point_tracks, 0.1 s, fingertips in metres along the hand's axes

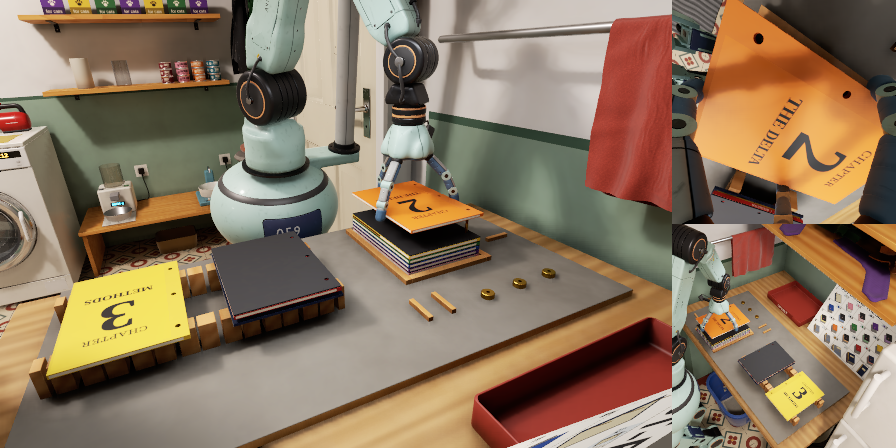R 133 -44 761, 3 91 42, 42 37 -83, 142, tips 0 -87 143, 81 45 140, -80 45 140. Base. Camera 363, -4 -92 -40
0: (406.7, 138.0, 0.711)
1: (382.4, 187.6, 0.828)
2: (429.9, 214.8, 0.694)
3 thumb: (0.000, -0.087, 0.143)
4 index: (0.081, 0.045, 0.140)
5 middle: (-0.080, 0.045, 0.140)
base: (0.000, 0.000, 0.000)

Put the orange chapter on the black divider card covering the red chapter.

0: (404.6, 137.8, 0.708)
1: (380.6, 187.7, 0.826)
2: (427.8, 214.9, 0.691)
3 thumb: (0.000, -0.076, 0.147)
4 index: (0.058, 0.036, 0.149)
5 middle: (-0.058, 0.035, 0.149)
